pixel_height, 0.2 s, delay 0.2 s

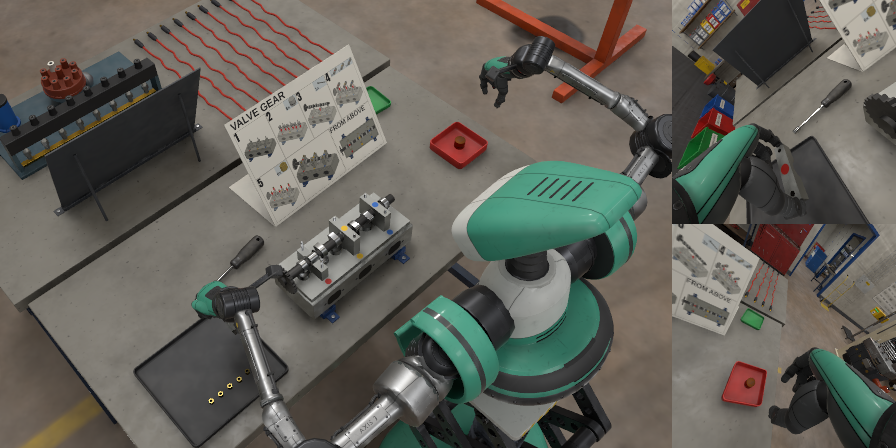R 362 1154 1270, 0 100 0, -43 0 90, 23, tips 15 21 125, 15 73 125, 6 44 74, -10 40 66, -21 39 59. L -260 1270 727, 0 100 0, 70 0 -72, 55, tips 15 1 125, 15 -93 126, 7 -45 63, -10 -41 57, -22 -41 51. Base. Camera 1404, -1 80 61, 100 2 0

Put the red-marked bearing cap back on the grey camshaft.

R490095250500500500499t500500500i500500500m500500500r500500500l501500500 L246279205500500500485t501485501i501515501m500500500r500499499l500500500 B500500500
